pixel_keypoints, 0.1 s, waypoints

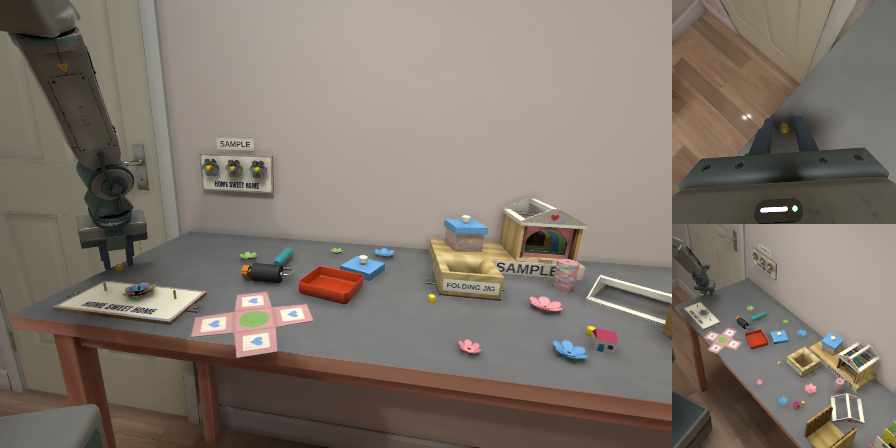R -472 80 715, -30 75 60, 81 -14 57, 30. Base. Camera 294, 2 -96 -26

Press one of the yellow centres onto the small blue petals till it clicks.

R277491500
